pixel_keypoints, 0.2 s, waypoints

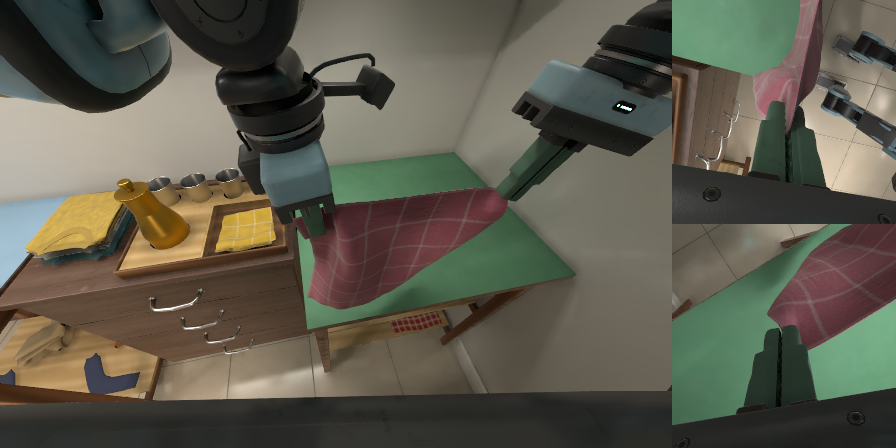R 223 -45 283, -24 67 70, -97 -21 -12, 1. L -25 0 277, 12 63 77, 23 74 -64, 2. Base. Camera 511, 0 -66 -75

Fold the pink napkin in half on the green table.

R800307515695461505684456506 L479345372494511413491495408 B500500500
